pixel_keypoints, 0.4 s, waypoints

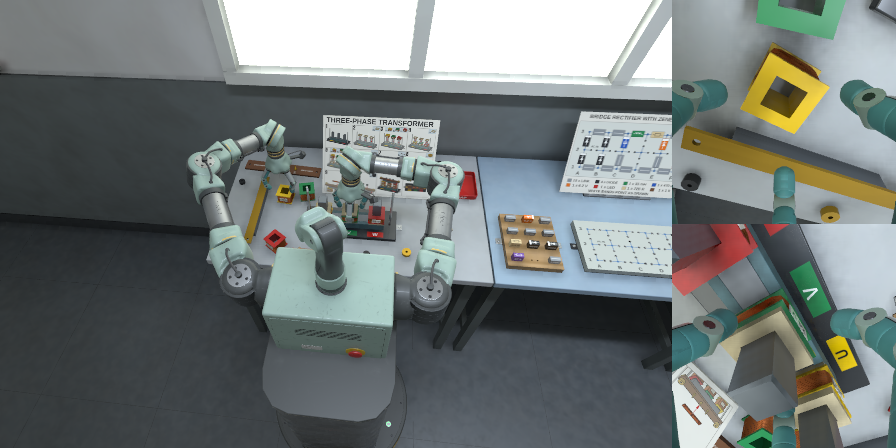R 50 -49 1356, 2 59 81, -91 34 -23, 72, tips 0 -44 147, 38 22 147, -39 22 147. L -201 -155 1466, 3 59 80, 73 53 -42, 85, tips 0 51 147, 44 -25 147, -44 -25 147. Base. Camera 1175, -3 -59 -81

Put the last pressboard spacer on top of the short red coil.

R521410436533441441505456439t500497500i502501500m498501500 L441403500457449498436426501t500500500i500500500m500500500 B500500500
